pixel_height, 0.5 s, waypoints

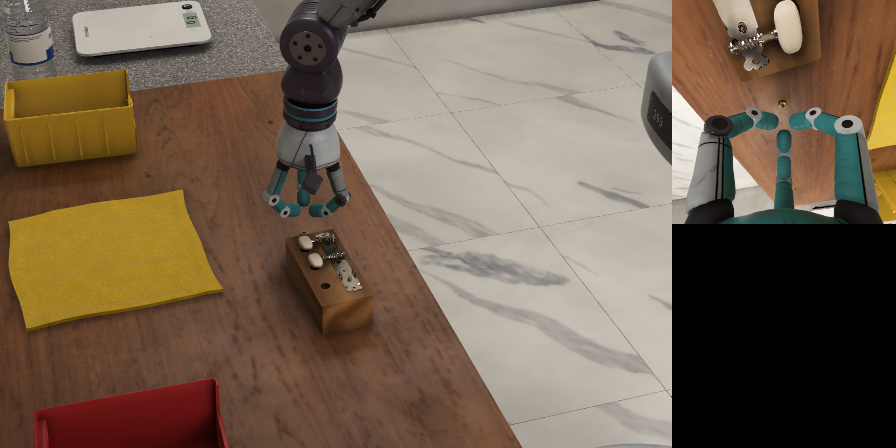R -42 726 1070, -7 100 1, -90 -7 43, 13, tips 0 -13 111, 11 7 111, -11 6 111. Camera 762, 0 57 82, 100 1 0

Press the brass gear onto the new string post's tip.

R303228010500500500501t500500500i500500500m499500500
